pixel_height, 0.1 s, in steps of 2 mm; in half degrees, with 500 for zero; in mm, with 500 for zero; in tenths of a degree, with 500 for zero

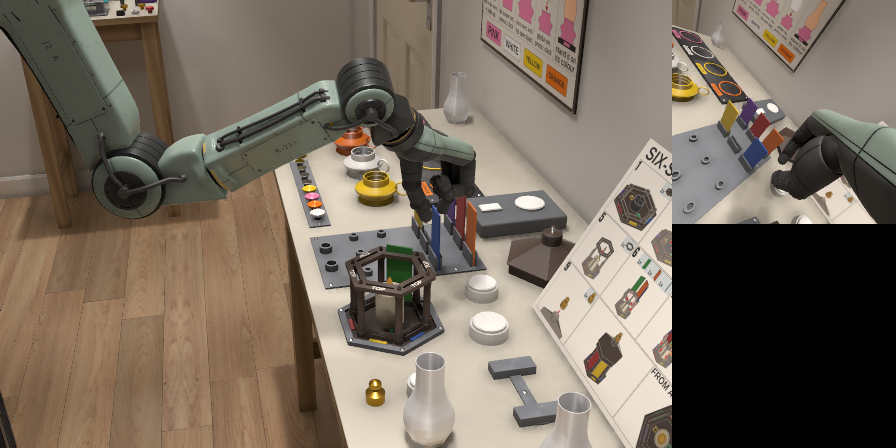R 132 566 1095, 5 100 5, 84 -7 54, 4, tips 20 40 149, 21 72 150, 8 52 88, -13 48 79. Base. Camera 1556, -2 47 88, 100 3 0

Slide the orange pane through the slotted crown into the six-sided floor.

R447200495499520499500t500500500i500500500m500500501r500500500
